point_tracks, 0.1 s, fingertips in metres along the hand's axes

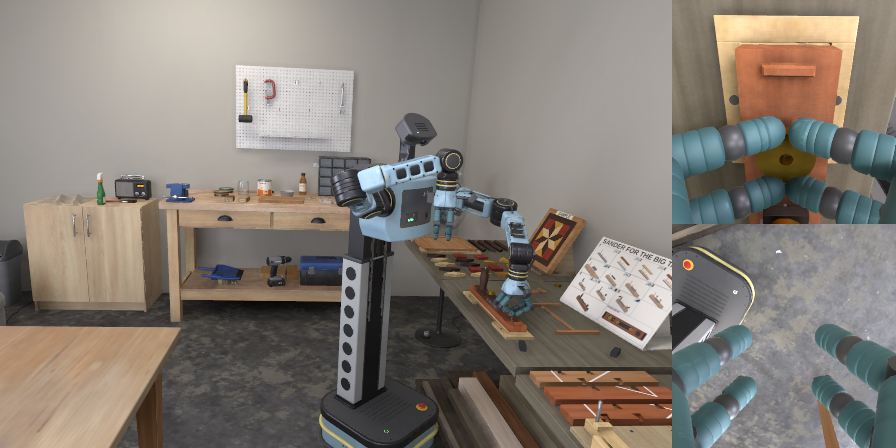R 321 28 1409, -4 98 21, -23 20 -95, 37, tips 18 -26 131, 19 26 131, -19 26 131, -19 -26 131. L 592 310 1564, -4 98 21, -100 -3 -7, 1, tips 19 10 108, 19 -7 109, -19 -7 109, -19 9 110. Base. Camera 660, 4 -98 -21
0: (444.7, 193.1, 1.383)
1: (441.3, 230.4, 1.436)
2: (441.1, 234.5, 1.382)
3 thumb: (0.018, -0.026, 0.131)
4 index: (0.019, 0.026, 0.131)
5 middle: (-0.019, 0.026, 0.131)
6 ring: (-0.019, -0.026, 0.131)
10: (515.8, 281.3, 1.539)
11: (508.4, 315.3, 1.563)
12: (514.4, 315.3, 1.564)
13 thumb: (0.019, 0.010, 0.108)
14 index: (0.019, -0.007, 0.109)
15 middle: (-0.019, -0.007, 0.109)
16 ring: (-0.019, 0.009, 0.110)
base: (0.000, 0.000, 0.000)

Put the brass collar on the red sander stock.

0: (444.7, 193.1, 1.383)
1: (441.3, 230.3, 1.436)
2: (441.2, 234.5, 1.382)
3 thumb: (0.019, -0.027, 0.131)
4 index: (0.019, 0.027, 0.132)
5 middle: (-0.019, 0.027, 0.131)
6 ring: (-0.019, -0.027, 0.131)
10: (515.6, 283.2, 1.541)
11: (508.4, 317.1, 1.565)
12: (514.2, 317.2, 1.566)
13 thumb: (0.019, 0.008, 0.106)
14 index: (0.019, -0.001, 0.104)
15 middle: (-0.019, -0.001, 0.105)
16 ring: (-0.019, 0.001, 0.105)
